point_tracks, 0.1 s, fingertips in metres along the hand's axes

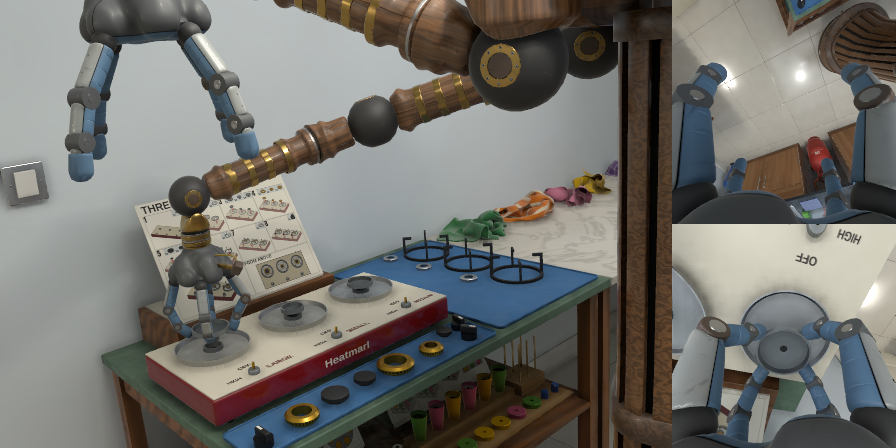R -266 216 1414, 10 96 25, -98 13 -12, 73, tips 0 -47 178, 46 0 178, 0 45 178, -46 1 178. L -183 -85 719, 10 96 25, 51 -27 82, 195, tips 0 110 179, 110 0 179, 0 -110 179, -110 0 179. Base. Camera 661, -10 -96 -25
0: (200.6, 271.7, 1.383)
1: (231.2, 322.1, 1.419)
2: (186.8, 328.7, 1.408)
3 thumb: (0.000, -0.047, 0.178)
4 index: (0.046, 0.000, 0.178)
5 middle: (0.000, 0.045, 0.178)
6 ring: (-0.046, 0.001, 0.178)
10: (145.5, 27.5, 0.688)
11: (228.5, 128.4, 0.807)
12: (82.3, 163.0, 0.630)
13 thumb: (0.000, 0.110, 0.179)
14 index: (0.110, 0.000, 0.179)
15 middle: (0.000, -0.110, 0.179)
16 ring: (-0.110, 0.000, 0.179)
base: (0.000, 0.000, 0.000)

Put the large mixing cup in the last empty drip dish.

0: (201.1, 273.1, 1.383)
1: (228.2, 324.1, 1.418)
2: (190.9, 329.6, 1.409)
3 thumb: (0.000, -0.037, 0.175)
4 index: (0.030, 0.001, 0.172)
5 middle: (0.000, 0.030, 0.173)
6 ring: (-0.030, 0.001, 0.172)
10: (145.7, 27.5, 0.688)
11: (228.5, 128.5, 0.807)
12: (82.2, 162.8, 0.630)
